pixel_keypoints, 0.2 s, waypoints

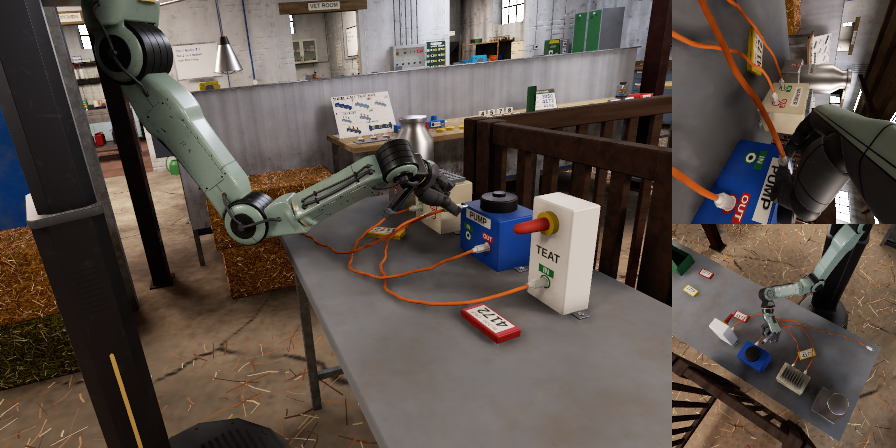R 282 -35 1035, 82 50 28, -11 -35 93, 4, tips 22 39 129, 24 70 132, 8 54 75, -14 52 66. Base. Camera 482, -9 -94 -34

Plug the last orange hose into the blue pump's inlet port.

R566456516604495526602491519t502518491i503483490m500500500r501500500 B500500500
